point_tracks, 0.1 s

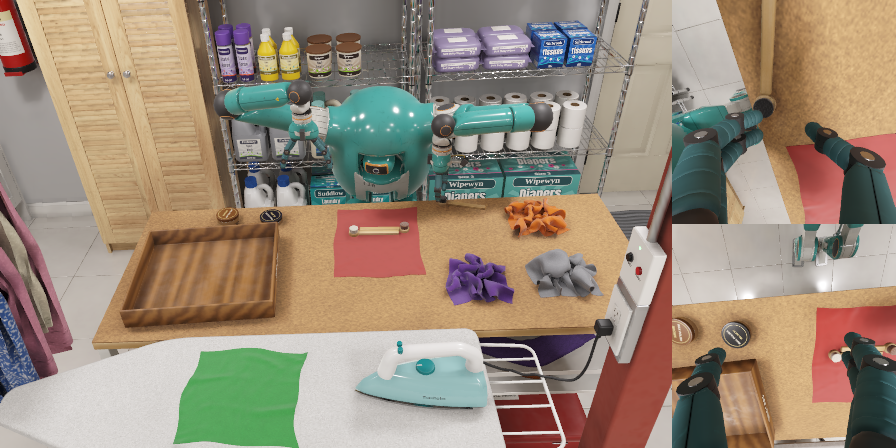R -91 -189 1837, 6 81 58, 100 -2 -6, 126, tips 0 -75 146, 12 74 147, -12 74 147. L 333 -104 1900, 5 81 58, -27 57 -77, 46, tips 0 32 145, 12 -31 146, -12 -31 146. Base. Camera 1102, -5 -81 -58
0: (302.4, 127.5, 1.767)
1: (282.5, 163.0, 1.842)
2: (329.1, 161.7, 1.832)
3: (0.000, -0.075, 0.146)
4: (0.012, 0.074, 0.147)
5: (-0.012, 0.074, 0.147)
10: (440.3, 158.2, 1.830)
11: (437.0, 196.3, 1.874)
12: (439.7, 185.4, 1.925)
13: (0.000, 0.032, 0.145)
14: (0.012, -0.031, 0.146)
15: (-0.012, -0.031, 0.146)
base: (0.000, 0.000, 0.000)

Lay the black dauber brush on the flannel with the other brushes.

10: (443.0, 157.8, 1.845)
11: (439.5, 195.6, 1.890)
12: (442.6, 184.9, 1.940)
13: (0.000, 0.033, 0.145)
